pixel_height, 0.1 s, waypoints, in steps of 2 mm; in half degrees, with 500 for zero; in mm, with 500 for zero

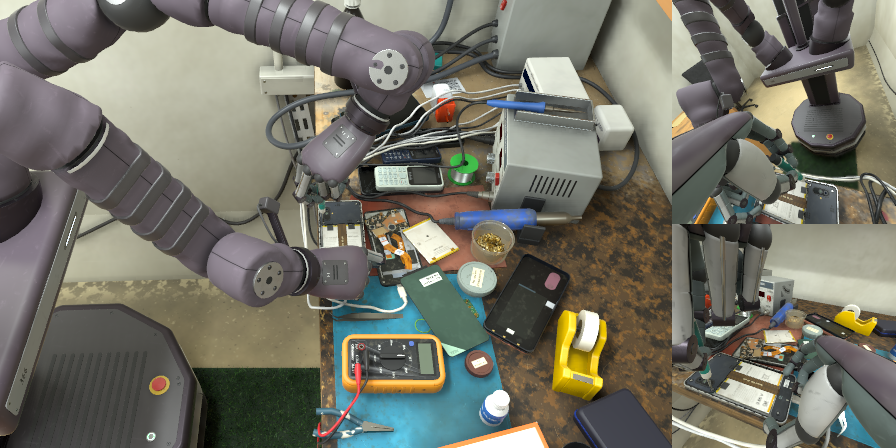R 13 754 522, 4 86 50, 100 -7 4, 40, tips 14 3 134, 15 82 134, 7 35 80, -9 32 70, -22 32 62. L -18 667 609, -7 99 13, 78 -2 62, 3, tips 15 -33 139, 24 -49 140, 7 -53 141, -9 -29 61, -22 -33 54. Camera 1549, 1 78 63, 100 -1 0

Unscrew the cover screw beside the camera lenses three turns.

R340266397500500500498t500500501i500497500m500500500r500500499l500500500 L321189440500470500497t501492498i499503499m499506497r500500500l500500500
